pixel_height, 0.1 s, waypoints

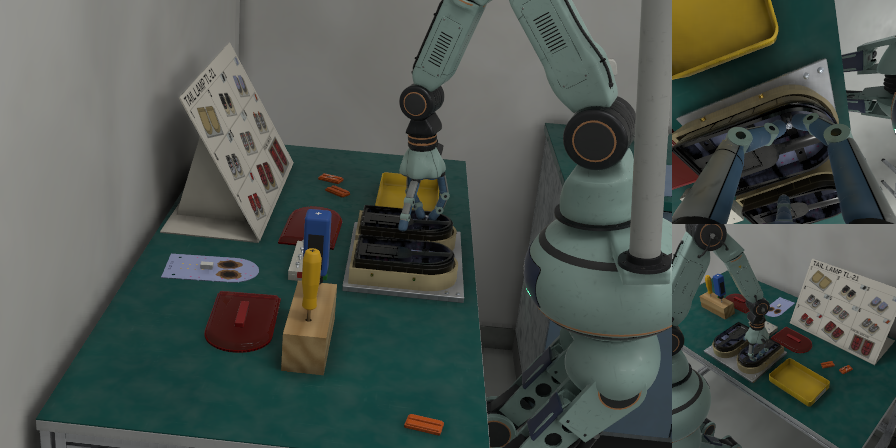R 236 804 1896, 11 99 -1, 56 -7 -83, 76, tips 0 -6 146, 17 9 149, -97 56 127. Base. Camera 871, 3 40 91, 100 -6 0

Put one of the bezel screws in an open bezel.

R422213066500500500499t500502498i499499499m499500499 B500501500
